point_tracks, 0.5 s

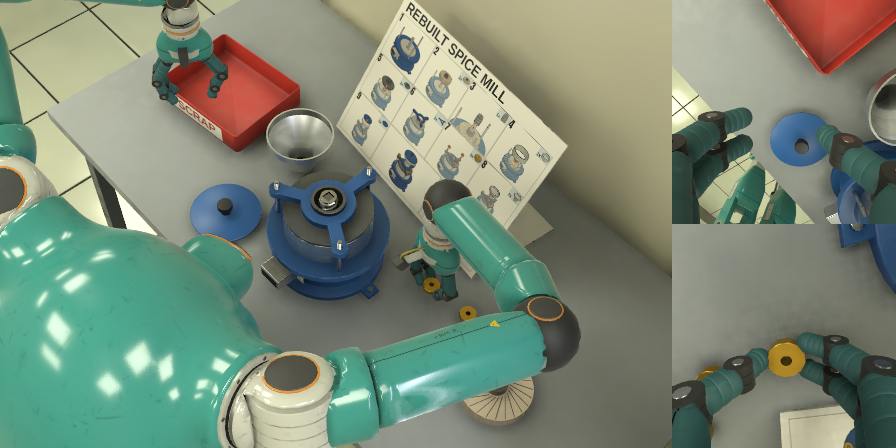R 163 103 1572, -2 57 82, -48 -73 50, 21, tips 0 -19 145, 12 18 146, -12 19 146. L -247 -228 1591, -2 57 82, 100 -5 5, 48, tips 0 33 146, 12 -32 146, -12 -32 146. Base. Camera 1382, 1 -57 -82
0: (438.6, 244.5, 1.474)
1: (437.3, 292.7, 1.562)
2: (424.7, 274.6, 1.582)
3: (0.000, -0.019, 0.145)
4: (0.012, 0.018, 0.146)
5: (-0.012, 0.019, 0.146)
10: (183.0, 39.6, 1.492)
11: (211.2, 89.7, 1.593)
12: (171.2, 91.3, 1.589)
13: (0.000, 0.033, 0.146)
14: (0.012, -0.032, 0.146)
15: (-0.012, -0.032, 0.146)
base: (0.000, 0.000, 0.000)

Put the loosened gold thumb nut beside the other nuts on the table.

0: (438.3, 246.4, 1.480)
1: (434.6, 291.0, 1.572)
2: (426.7, 279.6, 1.584)
3: (0.000, -0.007, 0.141)
4: (0.012, 0.009, 0.143)
5: (-0.012, 0.010, 0.143)
10: (183.0, 39.7, 1.492)
11: (211.3, 89.8, 1.593)
12: (171.1, 91.4, 1.589)
13: (0.000, 0.034, 0.146)
14: (0.012, -0.032, 0.147)
